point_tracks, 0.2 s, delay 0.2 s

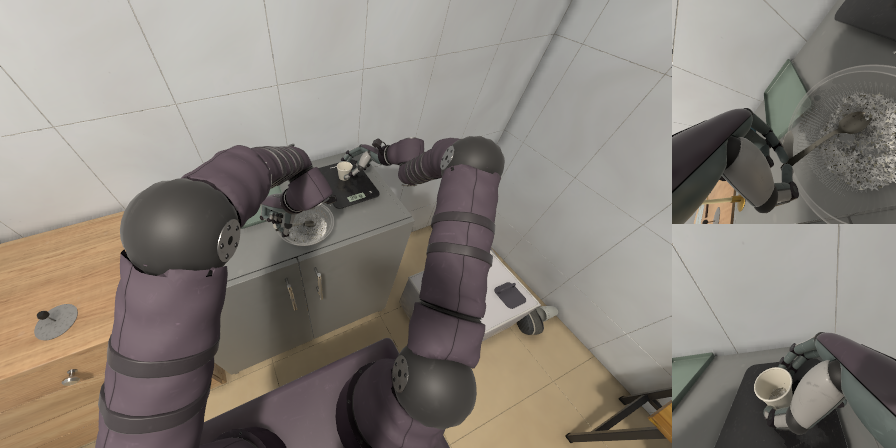R 34 -191 991, -73 52 44, -16 -76 63, 40, tips 15 12 140, 24 68 140, 6 66 141, -9 32 67, -22 32 60. L -166 19 804, -28 74 60, 57 64 -52, 0, tips 17 -31 122, 17 -49 123, 7 -36 69, -9 -35 60, -22 -34 54. Camera 692, 0 -63 -77
0: (371.2, 148.0, 0.938)
1: (346.1, 174.9, 0.972)
2: (343.0, 164.1, 1.010)
3: (0.015, 0.012, 0.140)
4: (0.024, 0.068, 0.140)
5: (0.006, 0.066, 0.141)
6: (-0.009, 0.032, 0.067)
7: (-0.022, 0.032, 0.060)
10: (284.6, 196.3, 0.732)
11: (279.1, 231.8, 0.799)
12: (275.9, 227.3, 0.809)
13: (0.017, -0.031, 0.122)
14: (0.017, -0.049, 0.123)
15: (0.007, -0.036, 0.069)
16: (-0.009, -0.035, 0.060)
17: (-0.022, -0.034, 0.054)

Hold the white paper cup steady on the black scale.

0: (371.1, 148.0, 0.938)
1: (346.0, 174.7, 0.973)
2: (343.0, 164.3, 1.009)
3: (0.015, 0.014, 0.140)
5: (0.006, 0.065, 0.140)
6: (-0.009, 0.032, 0.068)
10: (276.5, 196.7, 0.720)
11: (281.5, 229.4, 0.803)
12: (278.3, 225.0, 0.814)
13: (0.018, -0.033, 0.121)
14: (0.018, -0.046, 0.121)
